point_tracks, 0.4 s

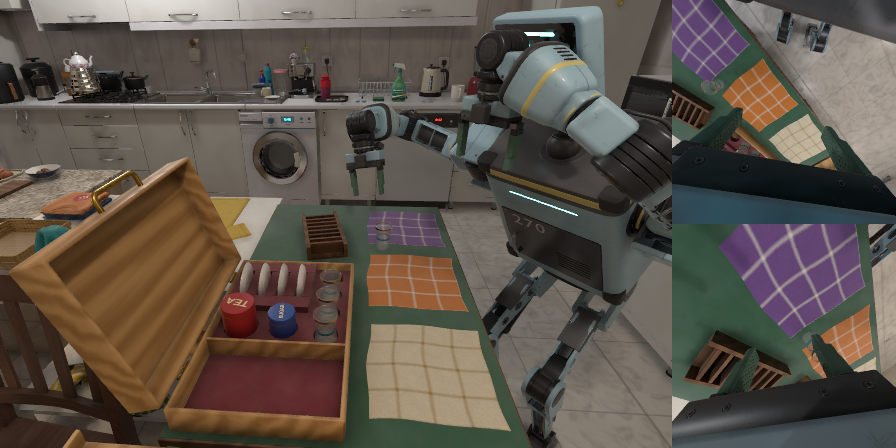R 101 -102 1166, 12 98 18, 88 -2 -48, 75. L 317 -144 803, 1 89 46, 55 38 -75, 110. Base. Camera 1386, -1 -89 -46
0: (363.2, 151.3, 1.145)
1: (353.8, 191.2, 1.189)
2: (381.7, 189.2, 1.144)
10: (492.5, 97.8, 0.748)
11: (509.4, 164.0, 0.755)
12: (458.4, 148.9, 0.852)
base: (0.000, 0.000, 0.000)

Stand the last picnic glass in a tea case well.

0: (364.8, 159.0, 1.122)
1: (357.0, 200.1, 1.162)
2: (386.2, 196.3, 1.122)
10: (492.5, 97.9, 0.748)
11: (509.4, 164.1, 0.755)
12: (458.4, 149.0, 0.852)
